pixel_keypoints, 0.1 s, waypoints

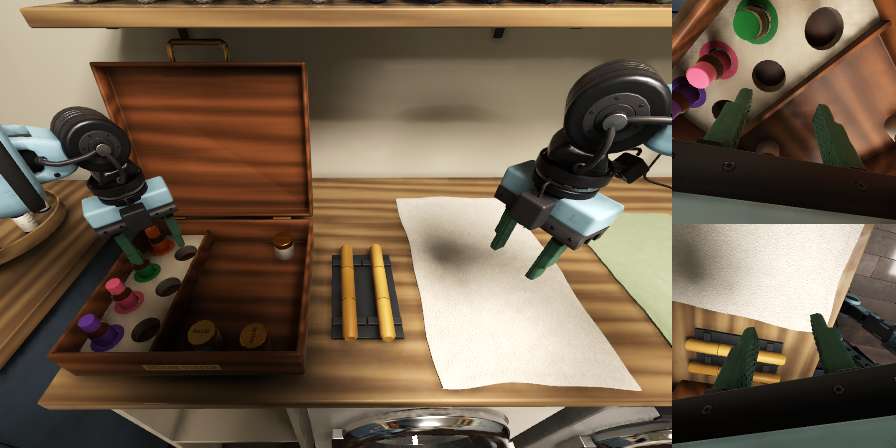R 258 44 407, 0 74 67, 43 60 -67, 50. L -320 43 514, 0 74 67, 80 -40 44, 59. Base. Head 0 42. Camera 502, 0 -74 -67

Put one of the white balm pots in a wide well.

R723439500659521499701571499 L313526339372589366318624363 B500500500 E501496
